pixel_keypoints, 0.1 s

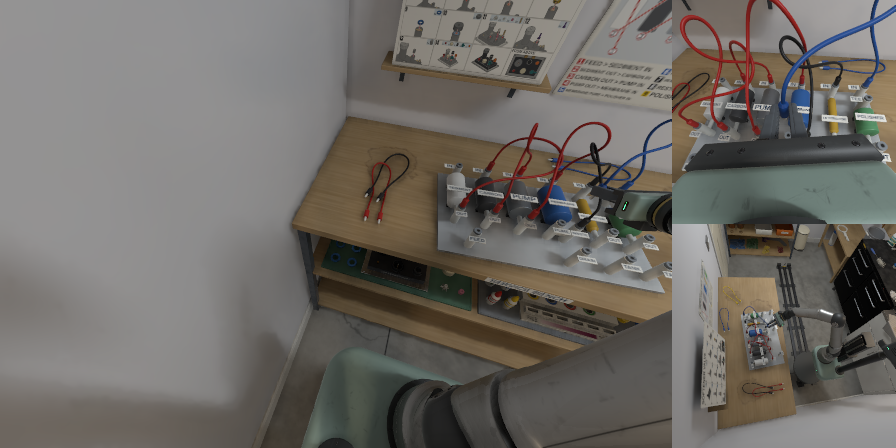R 585 -71 574, 4 -38 92, 100 4 -2, 14. Base. Camera 1422, 0 -59 -80

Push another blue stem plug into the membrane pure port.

R802505571747468550756469550 B500500500
